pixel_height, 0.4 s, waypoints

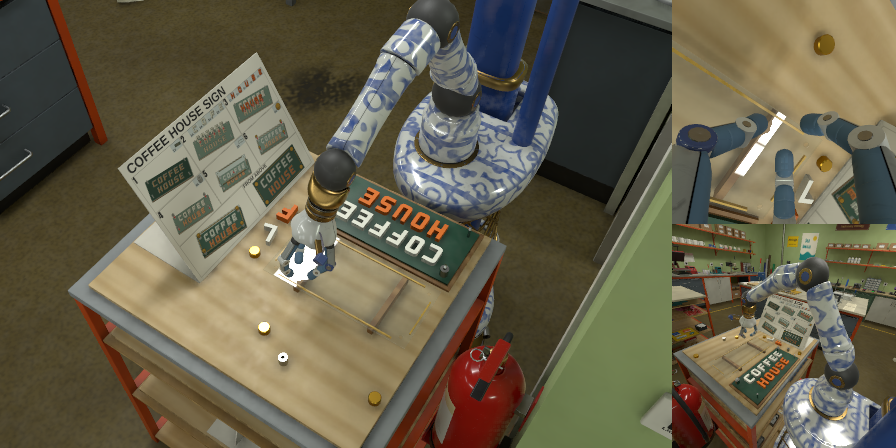R -60 1112 765, -27 95 -18, -89 -17 42, 34, tips 0 -25 147, 22 13 146, -21 13 146. Base. Camera 1209, 1 79 62, 100 -1 0

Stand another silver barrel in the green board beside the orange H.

R280336089496462500501t500500500i500500500m500500500 B500500500
